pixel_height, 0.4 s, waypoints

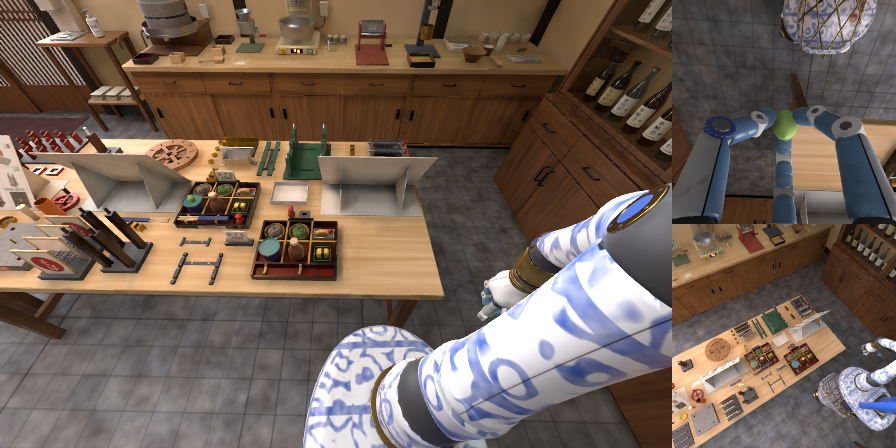R 377 627 245, 0 100 0, -88 1 47, 20, tips 0 -17 147, 16 9 146, -16 9 146. Base. Camera 826, 0 77 63, 100 0 0

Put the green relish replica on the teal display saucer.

R489309198500500500485t501511495i485491492m512494494 B526609498
